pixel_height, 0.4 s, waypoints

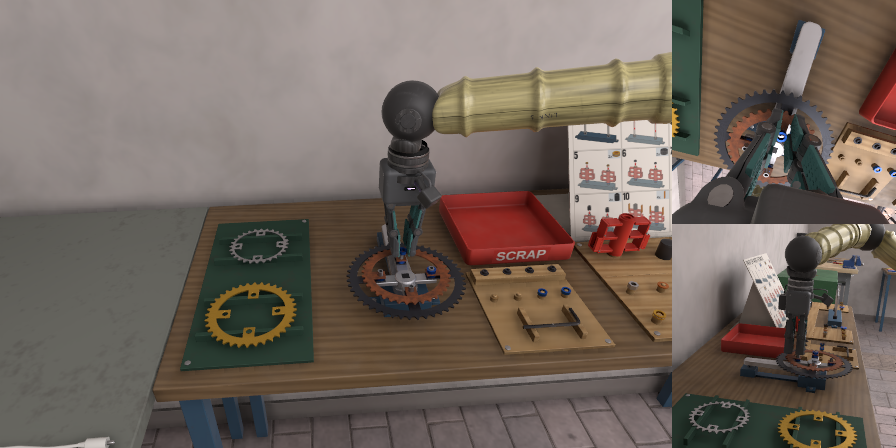R 106 463 657, 0 100 0, 100 0 7, 14. Camera 558, -1 55 84, 100 2 0

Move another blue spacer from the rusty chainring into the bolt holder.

R488242108500500500486
